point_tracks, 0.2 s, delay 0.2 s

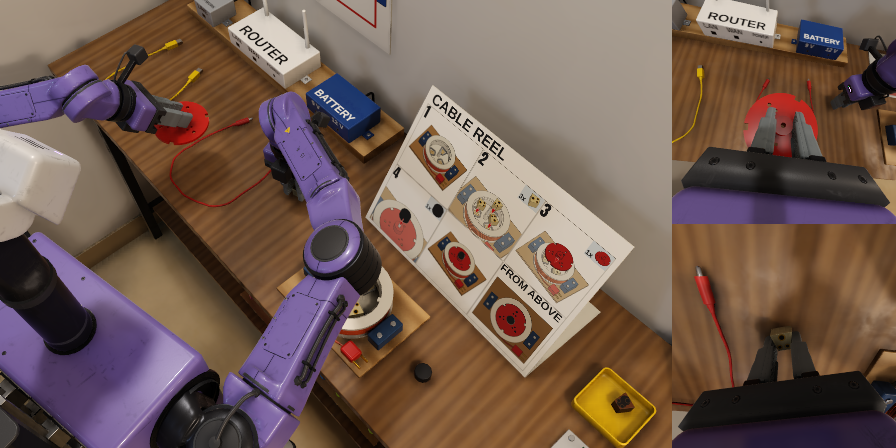R -79 -69 1335, 5 56 83, 86 40 -32, 23. L -293 -204 1245, 57 2 82, 63 63 -45, 25. Camera 1089, -4 -55 -83
0: (289.2, 149.8, 1.235)
1: (286.5, 184.5, 1.342)
2: (304.4, 192.7, 1.328)
10: (124.9, 102.5, 1.146)
11: (184.4, 120.3, 1.234)
12: (171.9, 106.9, 1.255)

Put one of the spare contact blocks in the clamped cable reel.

0: (287.4, 137.5, 1.205)
1: (289.4, 176.0, 1.308)
2: (298.0, 179.9, 1.302)
10: (124.9, 102.4, 1.146)
11: (181.0, 116.5, 1.240)
12: (175.3, 110.5, 1.249)
